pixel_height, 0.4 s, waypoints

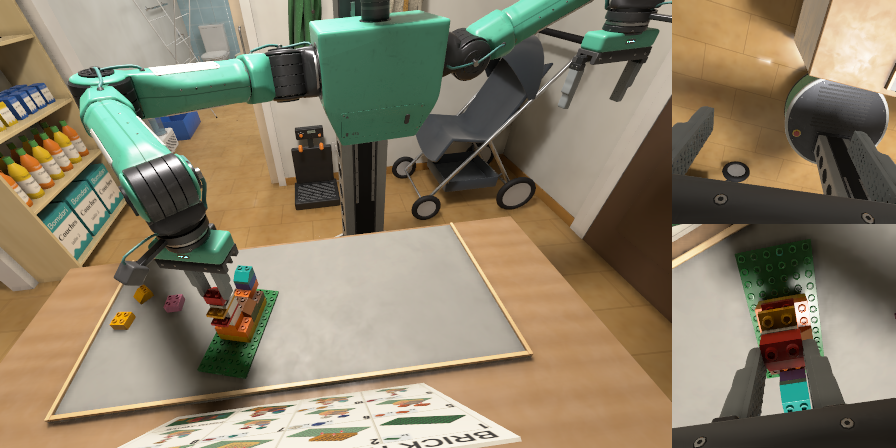R -234 411 328, 0 100 0, -99 0 17, 30. L 515 247 655, 0 100 0, -99 0 -17, 110. Base. Camera 567, -4 65 76, 100 7 0

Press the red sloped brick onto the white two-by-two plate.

R216289153500499500487 L591097320 B500500500
